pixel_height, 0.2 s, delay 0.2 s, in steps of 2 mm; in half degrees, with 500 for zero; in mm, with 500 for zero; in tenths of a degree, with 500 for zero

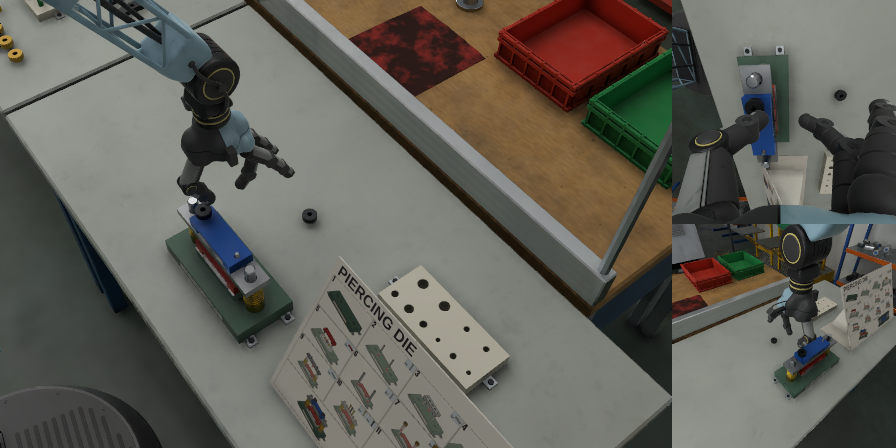R -193 1071 874, 0 100 0, 84 0 53, 40, tips 0 -33 175, 30 114 166, 0 31 177, -30 112 167. Base. Camera 2118, 0 80 59, 100 0 0

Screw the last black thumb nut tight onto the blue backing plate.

R268177511500447500502t500499500i500510492m500501501r500511491 B500500500
